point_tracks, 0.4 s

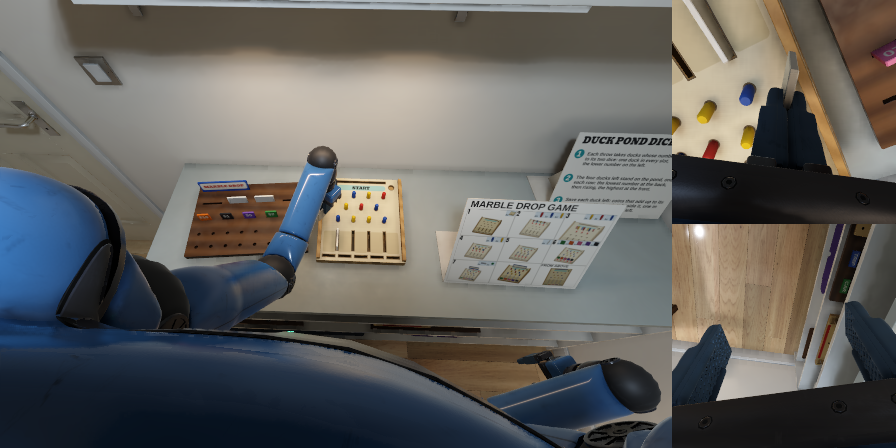R 479 376 647, 0 50 87, -31 -83 47, 94. L -36 -53 905, 0 49 87, -79 -53 30, 5. Base. Camera 876, 0 -50 -87
0: (577.2, 382.9, 0.543)
1: (554.7, 410.4, 0.620)
2: (522.9, 357.0, 0.674)
10: (323.0, 184.4, 0.800)
11: (321.3, 204.9, 0.908)
12: (327.2, 208.8, 0.901)
base: (0.000, 0.000, 0.000)

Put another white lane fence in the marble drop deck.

10: (339.4, 194.9, 0.781)
11: (336.0, 215.9, 0.887)
12: (341.9, 217.8, 0.883)
